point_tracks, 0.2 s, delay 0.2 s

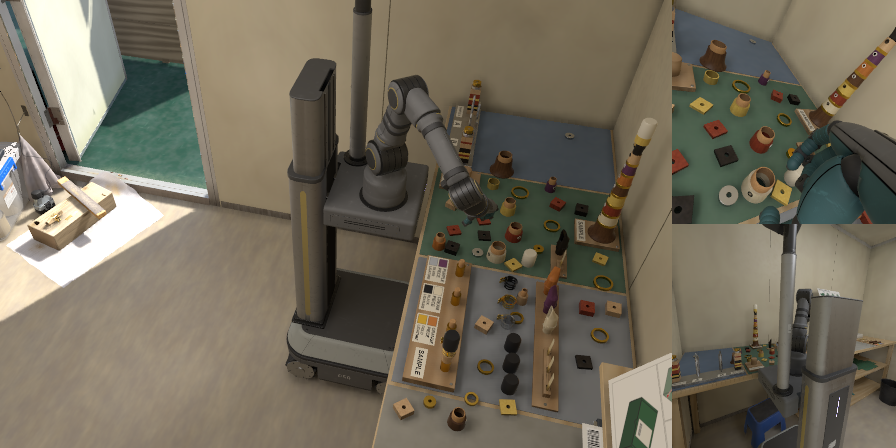R 372 -8 1635, -11 54 83, 91 -29 31, 24, tips 13 14 91, 14 64 90, 5 37 61. Base. Camera 1318, 1 -71 -70
0: (490.4, 193.4, 1.535)
1: (469.1, 222.4, 1.628)
2: (483.0, 217.6, 1.641)
3: (0.013, 0.014, 0.091)
4: (0.014, 0.064, 0.090)
5: (0.005, 0.037, 0.061)
base: (0.000, 0.000, 0.000)

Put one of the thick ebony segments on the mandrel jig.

0: (478.8, 212.3, 1.642)
1: (454.3, 238.2, 1.730)
2: (464.8, 229.6, 1.754)
3: (0.013, 0.011, 0.091)
4: (0.013, 0.068, 0.091)
5: (0.005, 0.037, 0.063)
